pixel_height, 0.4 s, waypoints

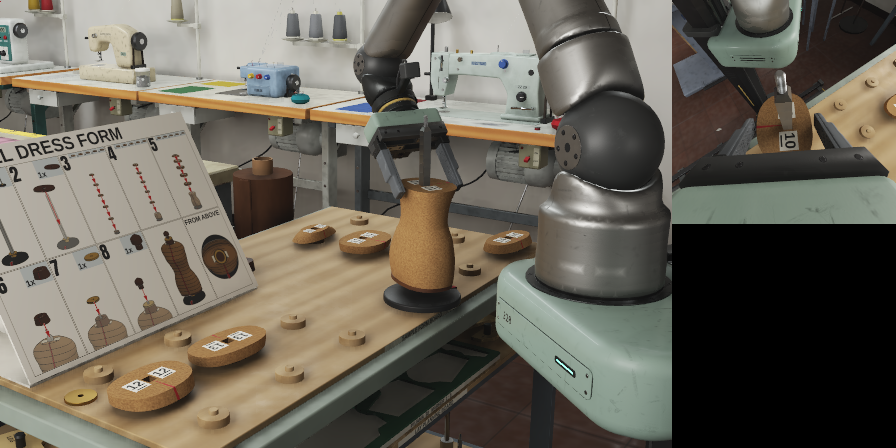R 130 306 1275, 29 71 -64, -91 1 -41, 85. Base. Camera 492, 0 27 96, 100 1 0

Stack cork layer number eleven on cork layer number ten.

R422174198499500501500 B500500500
